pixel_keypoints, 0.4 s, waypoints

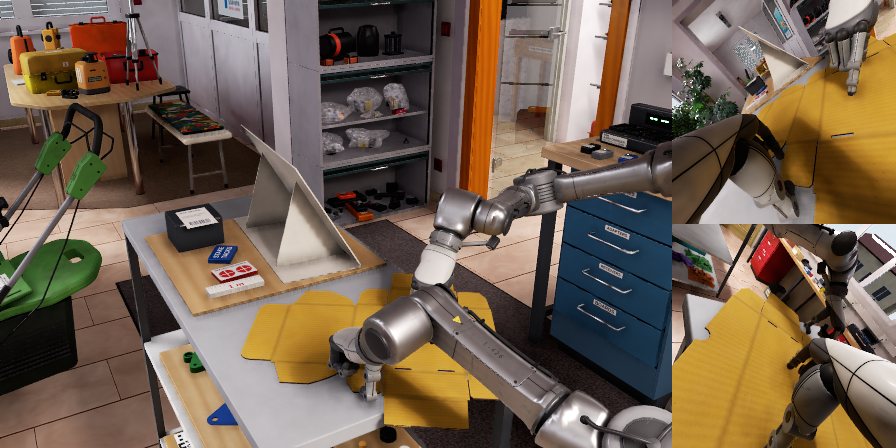R 180 192 1273, -16 88 44, -43 34 -84, 77, tips 8 -13 132, 16 113 134, 7 47 80, -11 43 72. L 35 272 1101, -6 86 51, 48 47 -74, 20, tips 15 -25 122, 17 -75 123, 7 -47 80, -11 -43 71. Base. Camera 692, -2 -92 -39

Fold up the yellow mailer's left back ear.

R602574507595637501582665511t502512503i503485504m500500500r500499500 L525633499523721503516707494t500498500i500500501m500500499r500500500 B500500500
